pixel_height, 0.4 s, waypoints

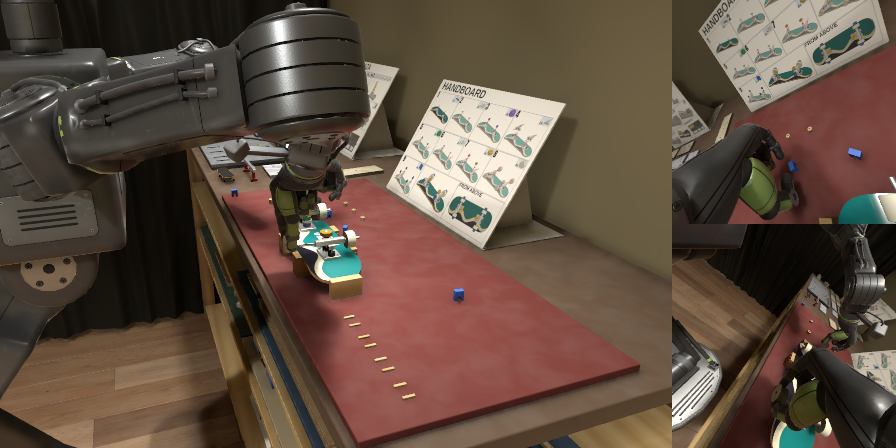R -79 334 803, -1 100 0, -33 0 94, 12, tips 15 28 124, 15 65 125, 6 45 63, -10 42 56, -22 41 51. L -29 379 1099, 0 100 0, -76 0 -65, 12, tips 18 -28 106, 18 -66 108, 6 -43 74, -10 -40 66, -21 -39 59. Base. Camera 425, 0 36 93, 100 1 0

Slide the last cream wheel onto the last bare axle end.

R295240084500500500488t501513496i502486496m500500500r500500500l501500500 L323203046t500500500i500500500m500500500r500500500l500500500 B500500500
